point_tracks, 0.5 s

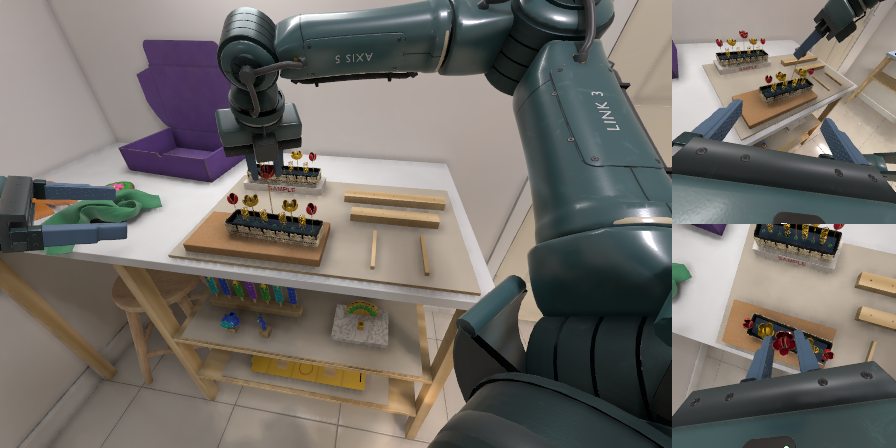R -124 -95 475, -15 44 89, 94 -21 27, 29. L -317 -19 376, 71 -4 70, 63 47 -62, 110. Base. Head -35 37. Camera 1183, 0 -80 -60
0: (258.2, 115.7, 0.368)
1: (250.7, 171.6, 0.468)
2: (278.9, 167.3, 0.481)
10: (-34.7, 210.5, 0.292)
11: (114.8, 232.1, 0.336)
12: (104.0, 191.1, 0.416)
base: (0.000, 0.000, 0.000)
head: (-0.616, 0.644)

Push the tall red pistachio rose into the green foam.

0: (260.6, 129.8, 0.380)
1: (253.1, 181.3, 0.480)
2: (279.3, 177.1, 0.492)
10: (-34.5, 210.5, 0.293)
11: (114.9, 232.1, 0.336)
12: (104.1, 191.1, 0.417)
